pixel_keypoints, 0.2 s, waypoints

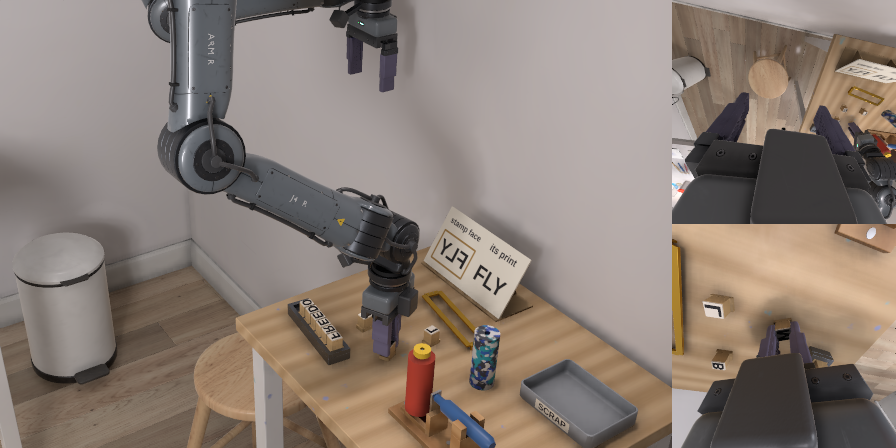R 83 197 1548, -1 86 51, -50 43 -75, 19. L 66 -283 1779, -1 86 51, 55 43 -71, 94. Base. Camera 1789, 1 -86 -51

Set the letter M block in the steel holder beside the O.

R552577496553659494544675498 B500500500
